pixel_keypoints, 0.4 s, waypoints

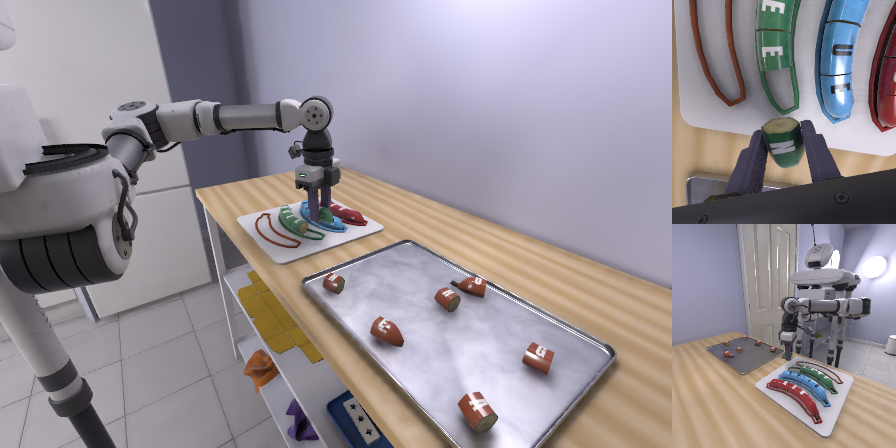R -37 -26 750, 1 90 44, 54 -37 75, 33. Base. Camera 379, -2 -90 -43

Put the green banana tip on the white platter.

R470412538467489539478479531 B500500500
